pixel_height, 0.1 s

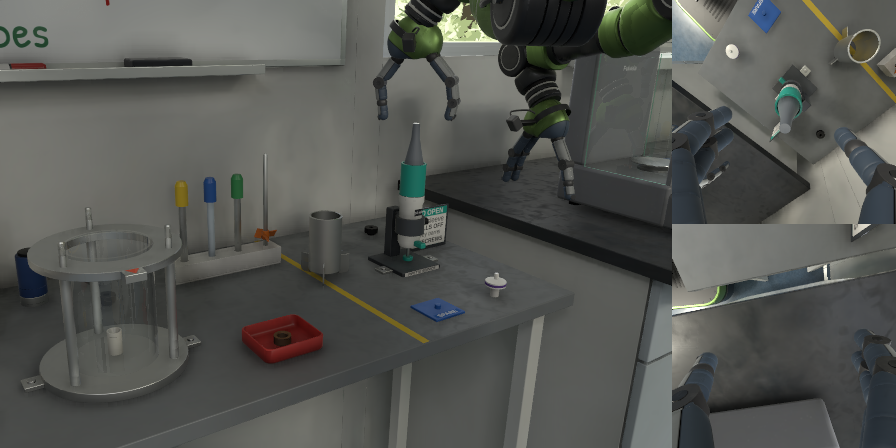R 389 292 1201, 0 100 0, -49 0 87, 126, tips 0 -75 146, 12 74 147, -12 74 147. L 140 154 1117, 8 100 -3, -94 9 33, 98, tips 0 58 145, 12 -57 147, -12 -57 147. Base. Camera 436, 1 31 95, 100 -3 0

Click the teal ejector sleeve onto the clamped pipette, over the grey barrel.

L426099306500500501503t500501500i500498500m500498500 B500500500
